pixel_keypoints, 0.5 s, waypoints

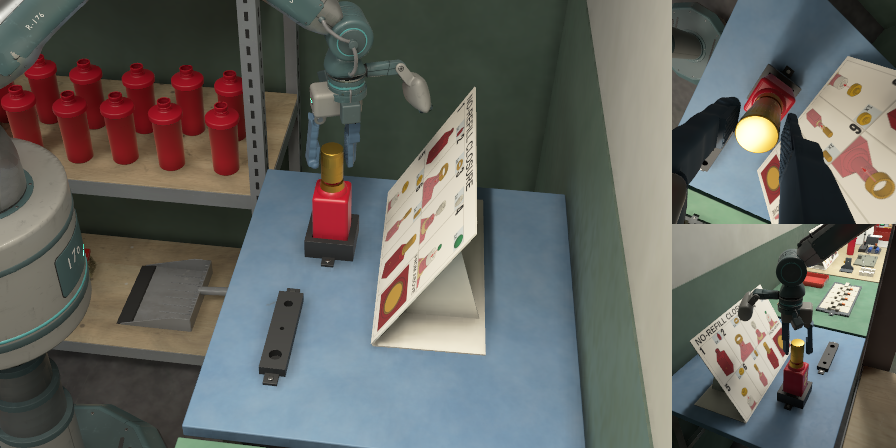R 17 -119 1638, 0 77 64, 98 -12 15, 50. Base. Camera 1955, 0 -77 -64

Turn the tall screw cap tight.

R498304509493407496504375521 B499500500
